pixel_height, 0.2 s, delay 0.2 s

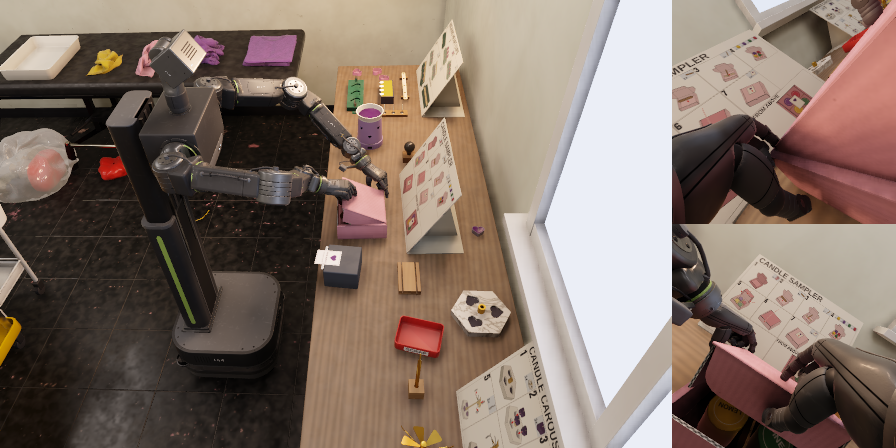R -11 1195 1341, 35 92 20, 94 -35 0, 22, tips 13 16 105, 12 64 105, 6 37 57, -8 35 50, -18 34 45. L 104 1272 1432, 19 94 -30, -77 33 55, 37, tips 13 -5 104, 13 -73 105, 5 -36 62, -8 -33 55, -18 -33 50. Base. Camera 1316, -3 70 71, 100 4 0

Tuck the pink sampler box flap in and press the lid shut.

R345198109501501492501t500498500i500501500m500500500r500500499l500500501 L378194043500500500499t500500500i500499500m500500501r500500500l500500500
